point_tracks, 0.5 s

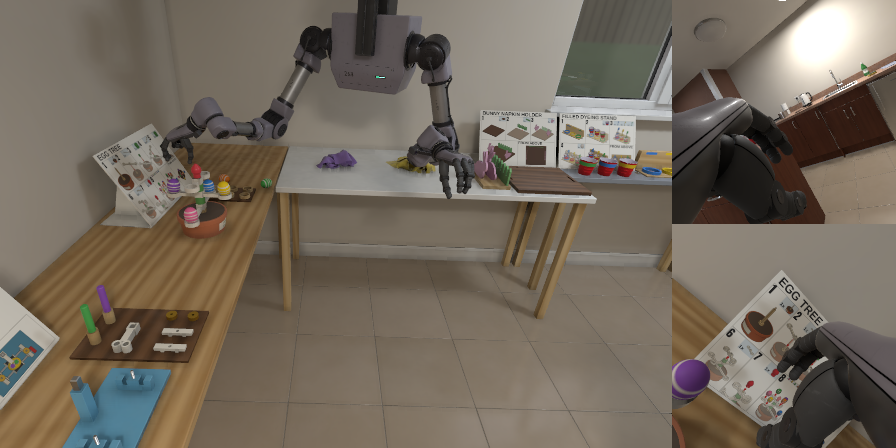R -559 -233 1409, -18 77 61, -98 -19 -5, 61, tips 15 9 125, 24 84 126, 5 85 126, -11 40 66, -27 38 59. L 330 -91 1097, 4 98 -18, -34 18 92, 41, tips 15 -19 124, 23 -75 126, 5 -74 125, -11 -40 66, -27 -38 59. Base. Camera 733, 4 -87 -48
0: (175.7, 126.5, 1.336)
1: (189.2, 159.8, 1.411)
2: (166.4, 155.2, 1.407)
3: (0.015, 0.009, 0.125)
4: (0.024, 0.084, 0.126)
5: (0.005, 0.085, 0.126)
6: (-0.011, 0.040, 0.066)
7: (-0.027, 0.038, 0.059)
10: (450.2, 149.1, 1.119)
11: (447.6, 193.0, 1.125)
12: (461.2, 187.3, 1.069)
13: (0.015, -0.019, 0.124)
14: (0.023, -0.075, 0.126)
15: (0.005, -0.074, 0.125)
16: (-0.011, -0.040, 0.066)
17: (-0.027, -0.038, 0.059)
base: (0.000, 0.000, 0.000)

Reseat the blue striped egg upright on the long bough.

0: (193.8, 124.5, 1.408)
1: (201.2, 160.1, 1.444)
2: (181.5, 154.6, 1.457)
3: (0.015, 0.008, 0.125)
4: (0.024, 0.085, 0.126)
6: (-0.011, 0.040, 0.065)
10: (450.2, 149.1, 1.119)
11: (447.6, 193.0, 1.125)
12: (461.2, 187.3, 1.070)
14: (0.023, -0.076, 0.126)
15: (0.005, -0.075, 0.125)
16: (-0.012, -0.040, 0.066)
